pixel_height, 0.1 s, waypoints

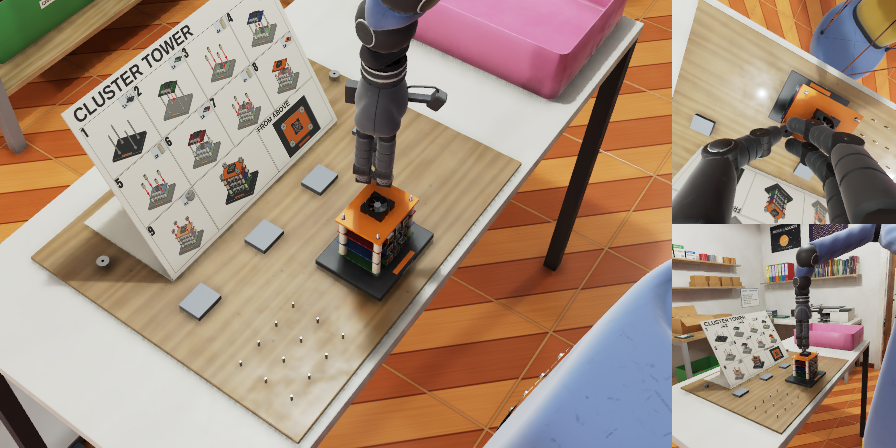R 61 942 859, 0 100 1, -21 1 -98, 4, tips 0 -14 177, 15 13 178, -15 12 178. Camera 1088, 0 78 62, 100 0 0

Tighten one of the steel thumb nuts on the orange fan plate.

R376163147500432500499t500500500i500500501m500500500
